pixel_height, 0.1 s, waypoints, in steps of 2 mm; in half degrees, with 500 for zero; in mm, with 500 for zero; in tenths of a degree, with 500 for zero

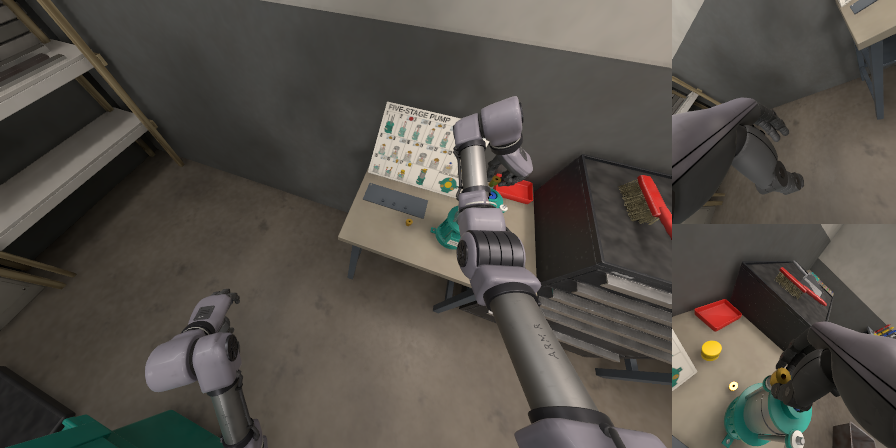R 478 518 443, 0 100 1, 97 0 -23, 18, tips 14 29 124, 22 62 125, 5 62 125, -12 43 55, -28 40 51. L -286 659 82, -5 100 -2, 12 -1 -99, 60, tips 15 -10 125, 24 -84 126, 5 -84 125, -14 -85 122, -36 -84 109. Base. Camera 1574, 0 87 49, 100 0 0

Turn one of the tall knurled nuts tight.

R495178528500460500502t500499499i500500499m500501500r500500500l500499500 L231314457501500501501t500500500i500500500r500500500l500500500 B500500500
